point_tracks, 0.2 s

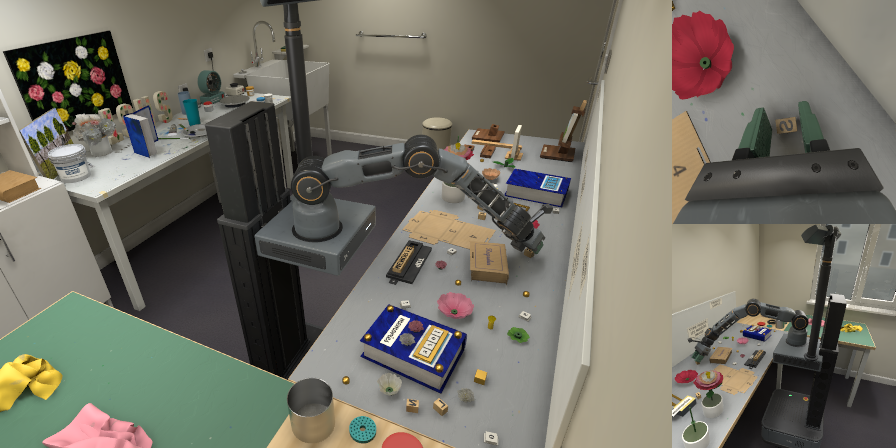R 624 66 1421, 58 41 70, 58 40 -71, 36. Base. Camera 1677, -5 -85 -53
0: (519.6, 228.5, 1.337)
1: (522.8, 239.9, 1.441)
2: (538.5, 247.4, 1.401)
base: (0.000, 0.000, 0.000)

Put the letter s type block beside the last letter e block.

0: (519.1, 230.6, 1.341)
1: (522.4, 241.8, 1.445)
2: (538.0, 249.3, 1.405)
